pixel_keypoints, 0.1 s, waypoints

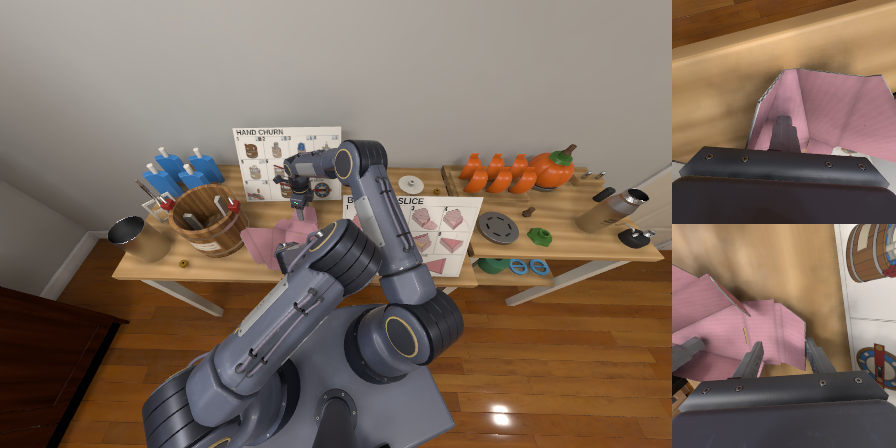R -130 -51 904, -2 62 78, 21 -76 61, 60. L -160 110 842, -15 5 99, -92 -36 -12, 0. Base. Camera 778, 0 -56 -83

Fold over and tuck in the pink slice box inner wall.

R464447501465486514469474487 L457546506454541505459543505 B500500500
